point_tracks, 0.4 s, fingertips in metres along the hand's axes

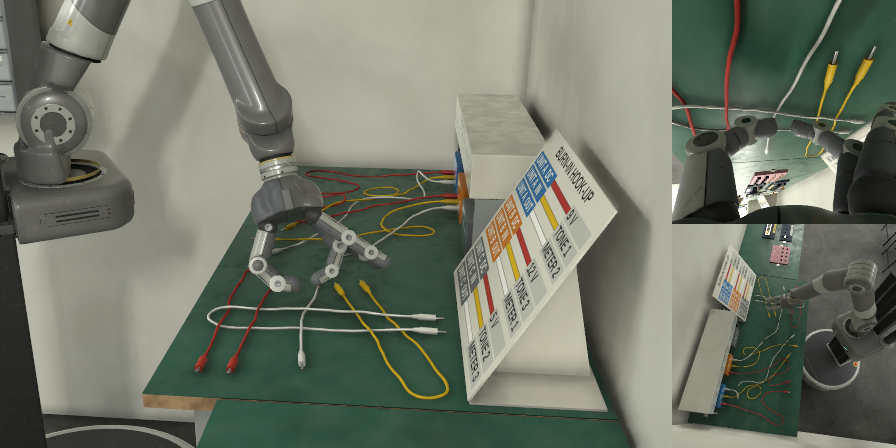R -46 98 1228, 24 97 -2, 97 -23 10, 15, tips 0 -20 158, 30 122 159, 0 18 160, -30 124 157. Base. Camera 560, 0 -94 -35
0: (287.6, 211.0, 1.230)
1: (294.8, 288.1, 1.226)
2: (316.7, 282.7, 1.229)
3 thumb: (0.000, -0.020, 0.158)
4 index: (0.030, 0.122, 0.159)
5 middle: (0.000, 0.018, 0.160)
6 ring: (-0.030, 0.124, 0.157)
base: (0.000, 0.000, 0.000)

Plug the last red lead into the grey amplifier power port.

0: (262.3, 231.7, 1.149)
1: (255.3, 314.5, 1.144)
2: (278.8, 313.2, 1.138)
3 thumb: (0.000, -0.021, 0.158)
4 index: (0.030, 0.125, 0.156)
6 ring: (-0.030, 0.125, 0.157)
